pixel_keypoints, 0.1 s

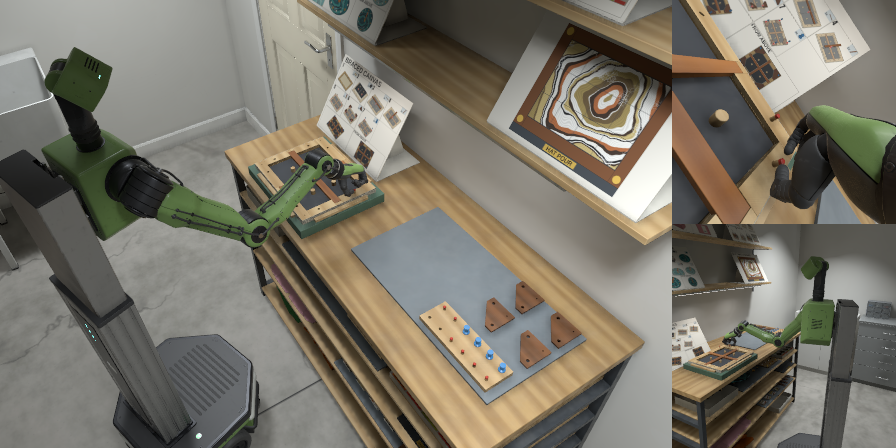R 68 -108 1870, 32 74 59, 64 -63 44, 8, tips 18 31 107, 18 64 108, 6 43 74, -10 40 66. Base. Camera 1294, -6 -72 -70

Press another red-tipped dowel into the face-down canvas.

R508406500518453501521447499t500500500i500501500m500500501r500500500
